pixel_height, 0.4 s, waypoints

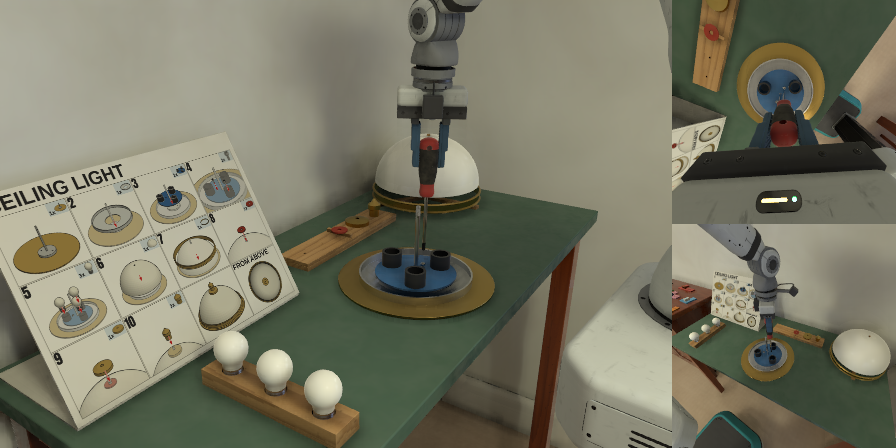R 153 278 1001, -1 100 0, 100 1 -9, 31. Base. Camera 497, 0 37 93, 100 1 0

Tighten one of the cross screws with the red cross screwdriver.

R426169200501500499490
